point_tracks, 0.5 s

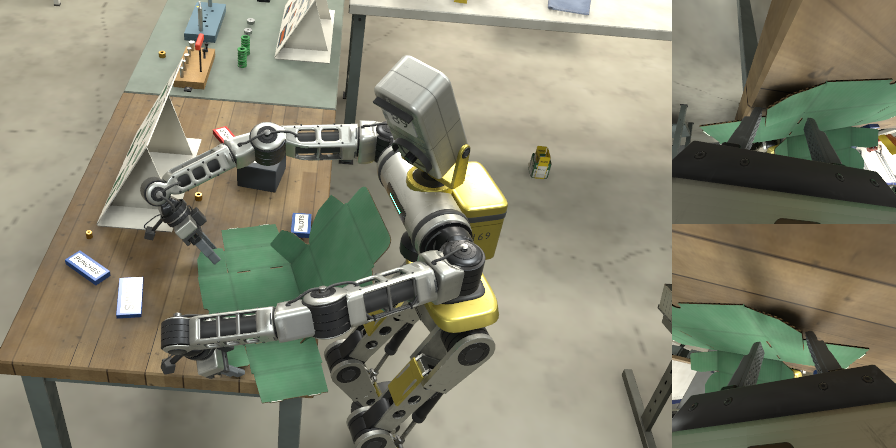R -300 70 1912, 57 70 43, -27 -34 90, 59. L -214 283 1674, 42 34 84, -22 -86 46, 60. Base. Camera 2199, 7 -76 -65
0: (179.4, 217.3, 1.860)
1: (213.7, 258.2, 1.876)
2: (209.7, 246.0, 1.948)
10: (202.6, 344.2, 1.574)
11: (231.6, 338.6, 1.693)
12: (237.5, 373.7, 1.656)
base: (0.000, 0.000, 0.000)

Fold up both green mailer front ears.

0: (179.7, 215.9, 1.840)
1: (214.6, 257.1, 1.857)
2: (210.2, 244.8, 1.928)
10: (202.2, 333.4, 1.574)
11: (231.1, 328.6, 1.693)
12: (237.0, 363.5, 1.657)
